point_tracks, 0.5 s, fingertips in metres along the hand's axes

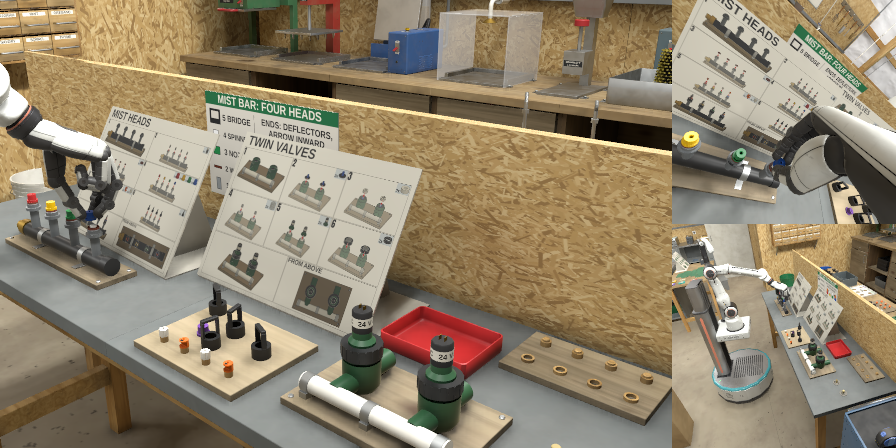R -476 -29 1355, 7 93 36, 83 -26 50, 7, tips 22 51 176, 34 78 178, 9 81 178, -14 59 84, -30 58 76. Base. Camera 581, 0 -94 -35
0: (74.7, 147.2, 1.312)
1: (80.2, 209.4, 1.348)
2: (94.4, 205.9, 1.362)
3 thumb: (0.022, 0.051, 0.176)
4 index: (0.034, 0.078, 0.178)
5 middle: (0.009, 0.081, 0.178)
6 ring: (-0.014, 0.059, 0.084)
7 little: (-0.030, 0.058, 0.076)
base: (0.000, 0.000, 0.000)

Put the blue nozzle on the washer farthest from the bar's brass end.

0: (75.6, 147.3, 1.311)
1: (83.0, 209.1, 1.349)
2: (93.5, 206.5, 1.360)
3 thumb: (0.022, 0.056, 0.175)
4 index: (0.033, 0.076, 0.178)
5 middle: (0.009, 0.079, 0.177)
